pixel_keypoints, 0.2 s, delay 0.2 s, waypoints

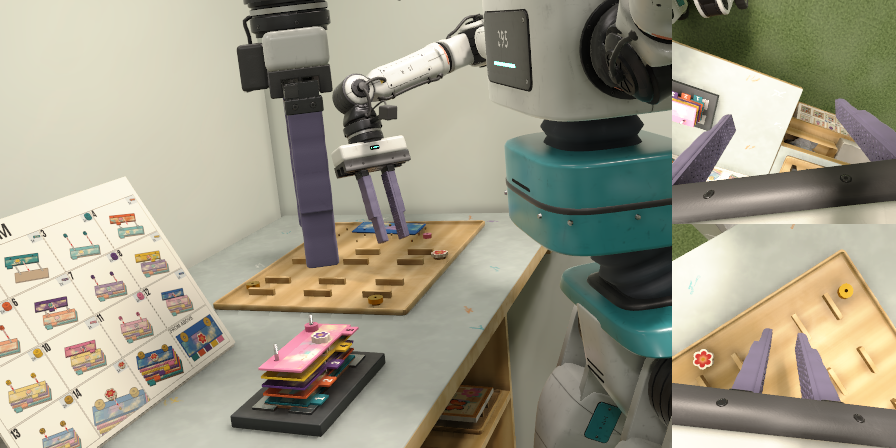R 98 17 1502, 26 96 -12, -89 19 -40, 30. L -17 5 726, 11 97 23, 8 23 -97, 128. Base. Camera 462, -11 -97 -23

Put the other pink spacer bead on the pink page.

R552409560580497561557504561 L462294501485539501475479501 B500500500
